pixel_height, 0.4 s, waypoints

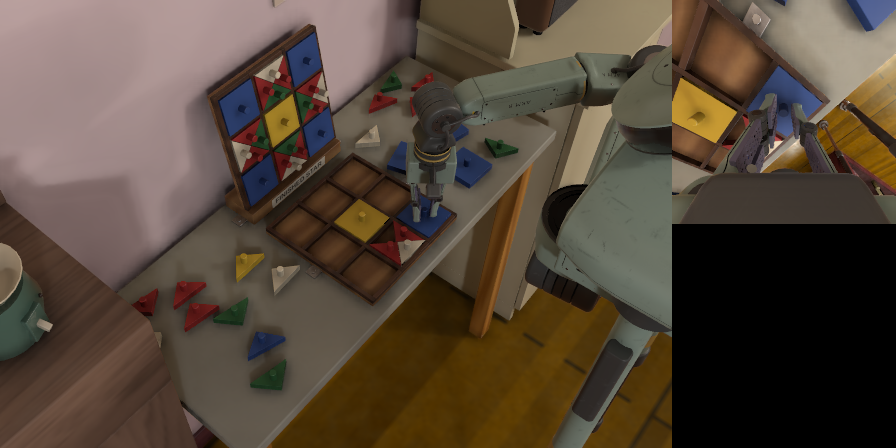R 154 1089 929, 0 100 0, 100 0 -3, 18. Base. Camera 1133, -1 77 63, 100 1 0

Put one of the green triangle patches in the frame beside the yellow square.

R428195067500500500512 B500500500
